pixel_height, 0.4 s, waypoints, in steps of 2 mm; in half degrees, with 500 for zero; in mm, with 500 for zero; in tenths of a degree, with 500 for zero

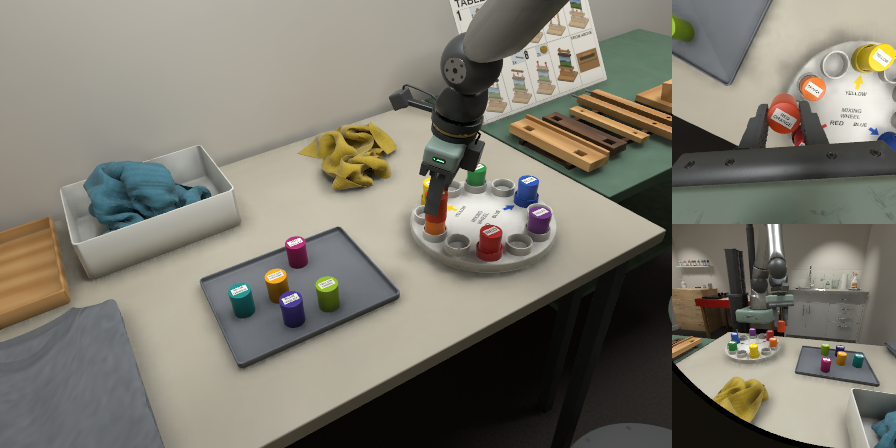R 115 473 682, -16 98 8, 44 0 90, 33. Base. Camera 1361, -5 60 80, 100 9 0

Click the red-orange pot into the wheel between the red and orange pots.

R459204435500501500490 B500500500
